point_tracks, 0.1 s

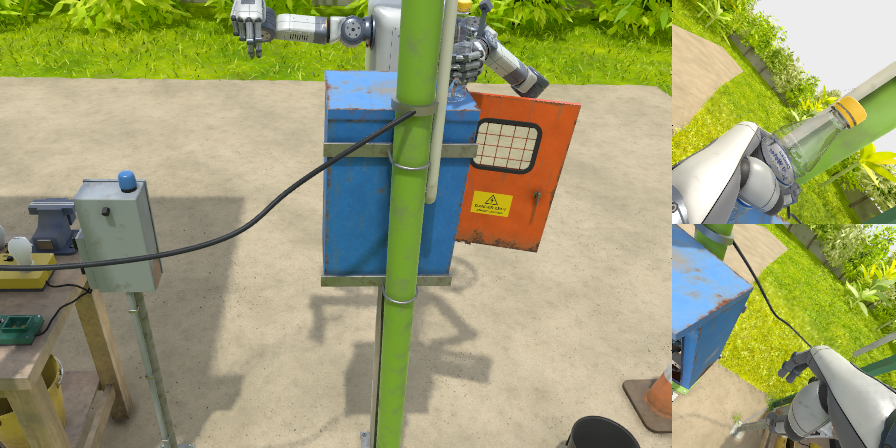R -206 -454 1432, -2 83 56, 5 56 -83, 49, tips 15 15 124, 24 79 126, 6 79 125, -10 40 66, -21 39 59. L 240 -368 1234, -90 21 -39, -44 -50 74, 18, tips 15 -21 123, 21 -59 123, 4 -50 125, -12 -57 121, -27 -92 108. Camera 2029, 3 -82 -57
0: (252.1, -1.7, 1.365)
1: (256.2, 43.5, 1.460)
2: (254.3, 51.4, 1.403)
3: (0.015, 0.015, 0.124)
4: (0.024, 0.079, 0.126)
5: (0.006, 0.079, 0.125)
6: (-0.010, 0.040, 0.066)
7: (-0.021, 0.039, 0.059)
10: (485.2, 52.8, 1.280)
11: (437.7, 55.4, 1.248)
12: (447.7, 60.2, 1.219)
13: (0.015, -0.021, 0.123)
14: (0.021, -0.059, 0.123)
15: (0.004, -0.050, 0.125)
16: (-0.012, -0.057, 0.121)
17: (-0.027, -0.092, 0.108)

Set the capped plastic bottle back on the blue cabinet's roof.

0: (252.1, -1.7, 1.365)
1: (256.2, 43.4, 1.460)
2: (254.3, 51.4, 1.403)
6: (-0.010, 0.040, 0.065)
7: (-0.021, 0.040, 0.059)
10: (485.1, 53.6, 1.281)
11: (439.5, 57.2, 1.243)
12: (445.6, 60.2, 1.226)
13: (0.011, -0.034, 0.121)
14: (0.021, -0.057, 0.122)
15: (0.005, -0.046, 0.123)
16: (-0.012, -0.057, 0.120)
17: (-0.025, -0.089, 0.109)
